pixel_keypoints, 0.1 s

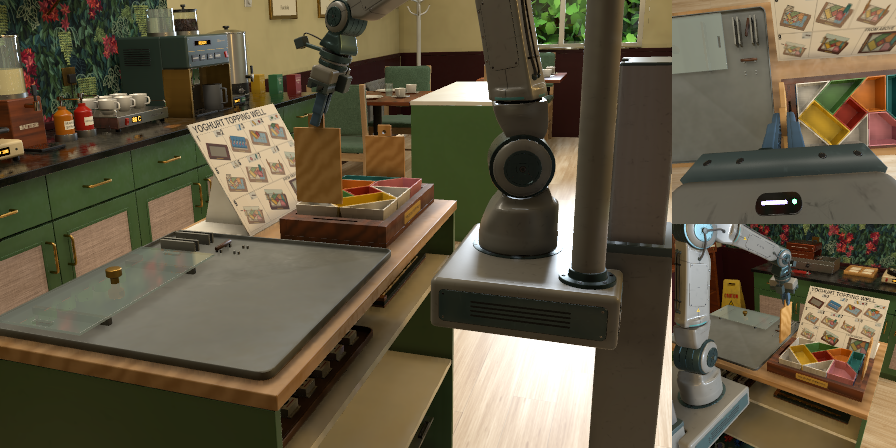R -41 -228 1542, -28 88 39, 37 -27 89, 8. Base. Camera 493, -4 -96 -28

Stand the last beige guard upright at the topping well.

R509276505492355507496353503 B500500500
